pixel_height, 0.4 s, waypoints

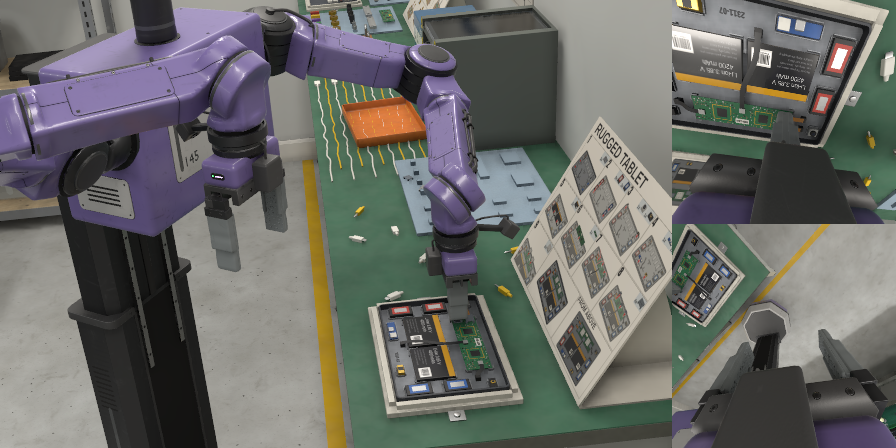R -147 550 1022, 0 100 0, -49 0 -87, 94. L 126 843 1280, 0 100 0, -6 0 100, 0. Base. Camera 882, -4 46 88, 100 8 0

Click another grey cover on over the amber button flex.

R251238333500500500500 L454296065502500466530 B500500500
